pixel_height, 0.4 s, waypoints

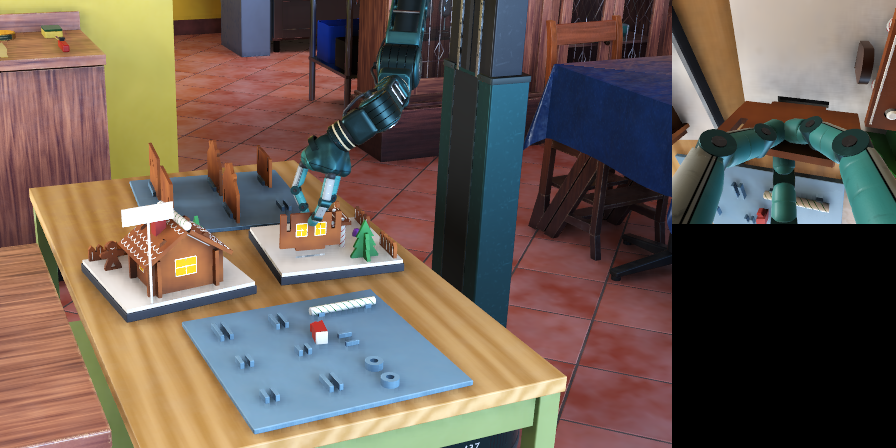R -33 680 1791, -25 96 -15, 95 22 -22, 3, tips 0 -6 152, 6 4 152, -13 8 152. Base. Camera 783, 1 36 93, 100 -2 0

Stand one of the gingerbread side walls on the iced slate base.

R310219094489500502497t500509495i490494494m511493494 B500500500
